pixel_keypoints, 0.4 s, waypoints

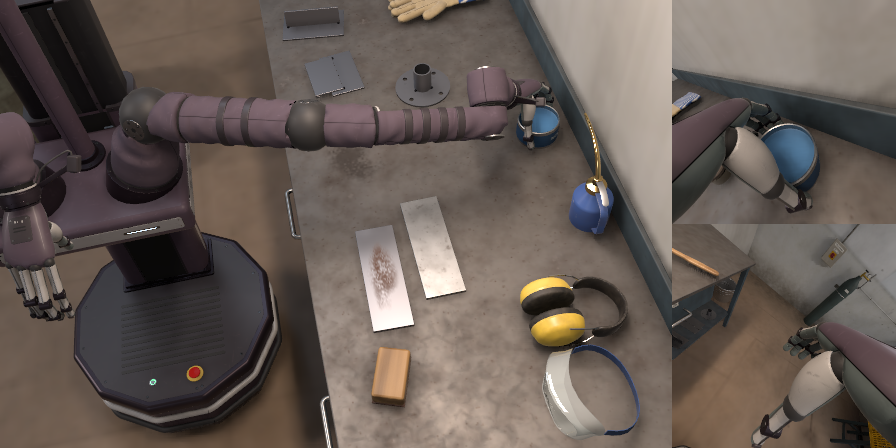R -442 87 1275, 11 58 81, 17 79 -59, 114, tips 15 -24 137, 21 109 141, 4 109 141, -13 110 136, -28 111 118. L 446 -216 1711, 41 61 68, -43 79 -44, 100, tips 15 12 140, 21 -103 141, 4 -103 140, -12 -104 136, -28 -105 121. Camera 2213, -11 -58 -81

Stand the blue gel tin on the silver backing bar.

R201516500233529500230630500 L687293500692379502707327498t500490500i500508500m500508500r500508500l500508500
